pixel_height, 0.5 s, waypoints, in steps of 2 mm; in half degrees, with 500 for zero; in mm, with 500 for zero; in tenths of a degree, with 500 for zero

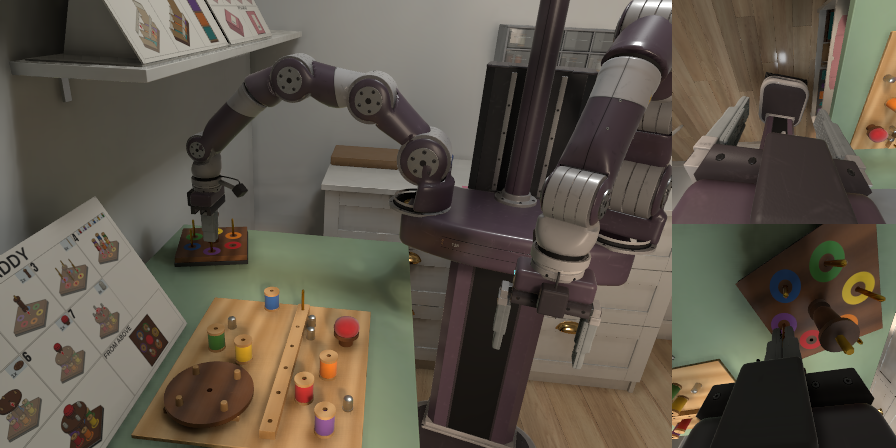R -286 526 1090, 0 100 0, 15 0 99, 5. L 298 422 558, 0 100 0, -93 0 36, 94. Base. Camera 1377, 2 41 91, 100 -4 0

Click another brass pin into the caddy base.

R210237422500500500495 L536345478500500500500 B500500500
